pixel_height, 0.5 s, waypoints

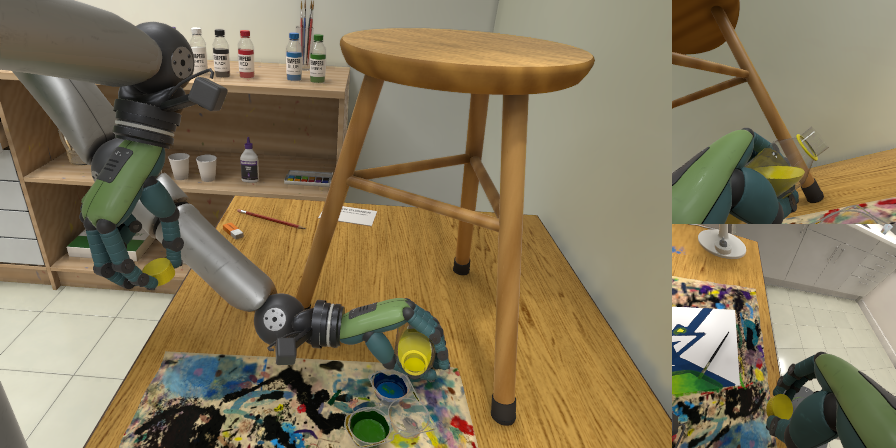R -186 304 440, 25 97 6, -62 21 -76, 22, tips 17 28 124, 25 64 125, 8 66 125, -10 43 56, -22 42 51. L 152 461 464, 78 54 -33, -61 77 -19, 4, tips 16 -31 122, 21 -55 123, 4 -45 122, -13 -52 121, -28 -67 109. Camera 526, 2 48 88, 100 -4 0

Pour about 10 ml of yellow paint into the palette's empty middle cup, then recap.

R156266222500500500485t504540481i496480492m498479490r500499500l500500500 L436360065527500495496t502471489i499514495m500502499r500502499l501502499
